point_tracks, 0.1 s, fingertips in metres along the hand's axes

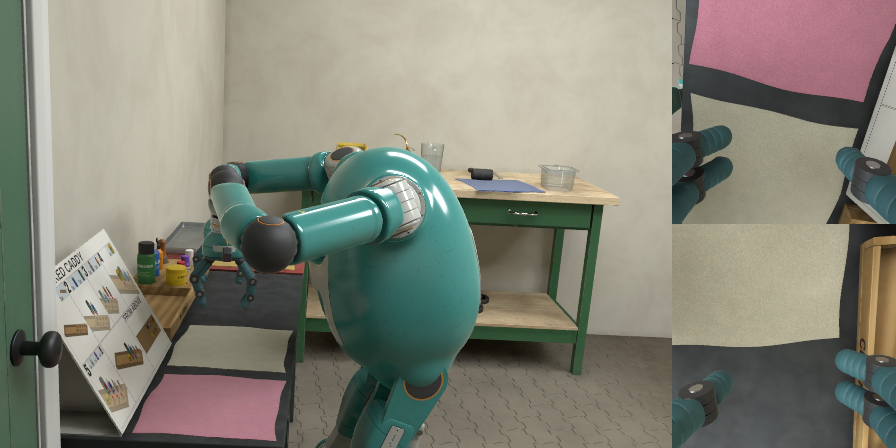R -275 126 1798, -7 97 22, -100 -7 0, 68, tips 0 -43 145, 12 42 147, -12 43 146. L -231 156 1546, -6 97 22, -99 -3 -16, 69, tips 0 44 145, 12 -42 146, -12 -42 146. Base. Camera 1461, 5 -97 -22
0: (221.7, 227.1, 1.771)
1: (238.4, 277.2, 1.798)
2: (201.5, 274.6, 1.798)
3 thumb: (0.000, -0.043, 0.145)
4 index: (0.012, 0.042, 0.147)
5 middle: (-0.012, 0.043, 0.146)
10: (224.0, 242.5, 1.519)
11: (200.5, 298.8, 1.539)
12: (244.2, 299.2, 1.553)
13 thumb: (0.000, 0.044, 0.145)
14 index: (0.012, -0.042, 0.146)
15 middle: (-0.012, -0.042, 0.146)
base: (0.000, 0.000, 0.000)

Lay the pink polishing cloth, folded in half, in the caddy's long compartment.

0: (221.5, 229.3, 1.759)
1: (238.4, 279.6, 1.786)
2: (201.1, 277.0, 1.785)
3 thumb: (0.000, -0.044, 0.145)
4 index: (0.012, 0.043, 0.146)
5 middle: (-0.012, 0.042, 0.146)
10: (223.4, 245.4, 1.508)
11: (199.6, 301.9, 1.528)
12: (243.9, 302.4, 1.542)
13 thumb: (0.000, 0.044, 0.146)
14 index: (0.012, -0.043, 0.146)
15 middle: (-0.012, -0.043, 0.146)
